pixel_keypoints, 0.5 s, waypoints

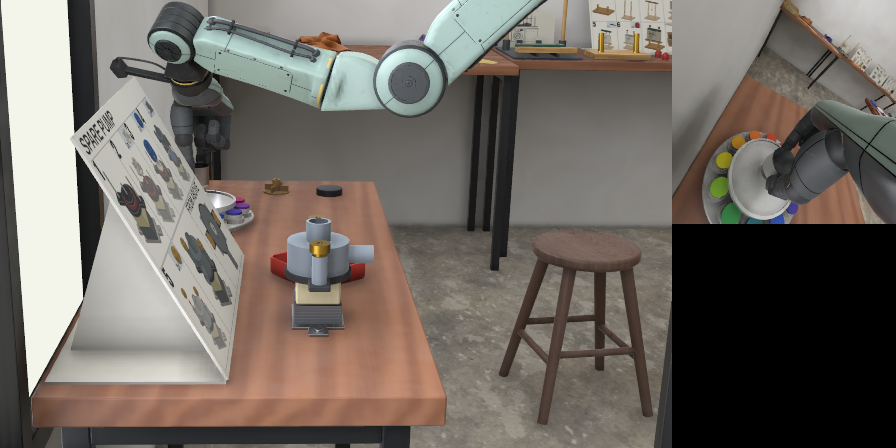R -227 -90 1631, -2 96 28, 21 -27 94, 24, tips 21 26 149, 20 85 150, 8 54 76, -13 52 68. Base. Camera 466, 2 -96 -28

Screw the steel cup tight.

R359306501365421499356411501t499495500i500506500m500498508r500497507 B500500500
